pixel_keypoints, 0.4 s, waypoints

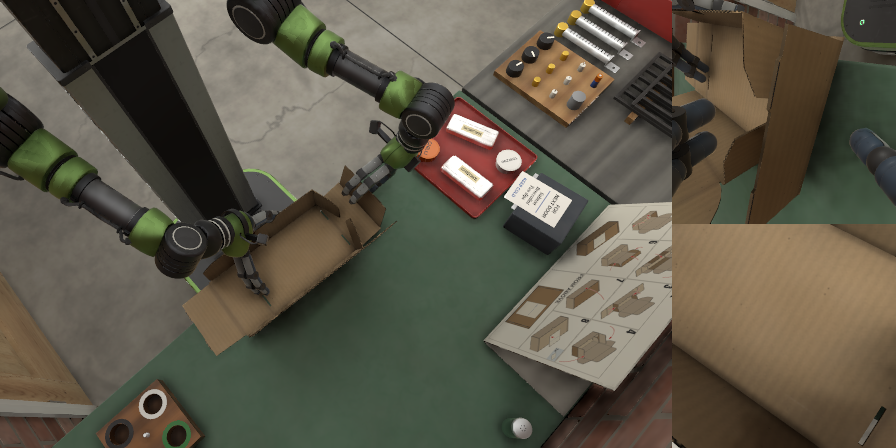R -135 59 1026, 51 36 78, -24 93 -27, 126, tips 0 -84 140, 12 84 141, -12 86 140. L 57 -70 1017, -62 63 47, 47 -18 86, 87, tips 0 53 145, 12 -52 147, -12 -52 146. Base. Camera 989, -4 -38 -92

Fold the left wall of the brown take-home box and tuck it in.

R398513505445491502426589508t500499500i500500500m500476509 L550414503522467503499478496t500500500i500500500m500500500 B500500500
